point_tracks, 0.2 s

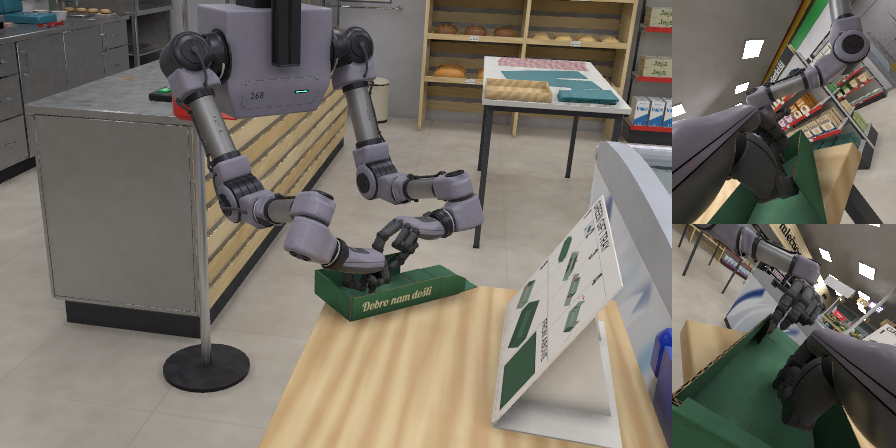R 77 143 1548, 29 84 46, 82 -46 34, 0, tips 21 44 80, 20 46 124, 5 44 75, -11 40 67, -27 37 59. L 109 75 1615, -58 81 -9, 61 50 62, 41, tips 15 -19 124, 23 -75 126, 5 -75 125, -11 -40 66, -27 -38 60. Base. Camera 693, 3 -93 -35
0: (356.3, 243.6, 1.494)
1: (368.1, 293.7, 1.545)
2: (375.8, 289.0, 1.552)
3: (0.021, 0.044, 0.080)
4: (0.020, 0.046, 0.124)
5: (0.005, 0.044, 0.075)
6: (-0.011, 0.040, 0.067)
7: (-0.027, 0.037, 0.059)
10: (416.6, 212.9, 1.625)
11: (392.9, 264.0, 1.634)
12: (377.0, 250.6, 1.596)
13: (0.015, -0.019, 0.124)
14: (0.023, -0.075, 0.126)
15: (0.005, -0.075, 0.125)
16: (-0.011, -0.040, 0.066)
17: (-0.027, -0.038, 0.060)
base: (0.000, 0.000, 0.000)

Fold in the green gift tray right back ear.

0: (355.6, 246.7, 1.496)
1: (367.1, 296.8, 1.547)
2: (374.8, 292.1, 1.554)
3: (0.022, 0.043, 0.081)
4: (0.019, 0.035, 0.119)
6: (-0.012, 0.040, 0.066)
10: (425.9, 213.1, 1.623)
11: (402.7, 264.5, 1.630)
12: (387.5, 251.4, 1.591)
16: (-0.011, -0.041, 0.066)
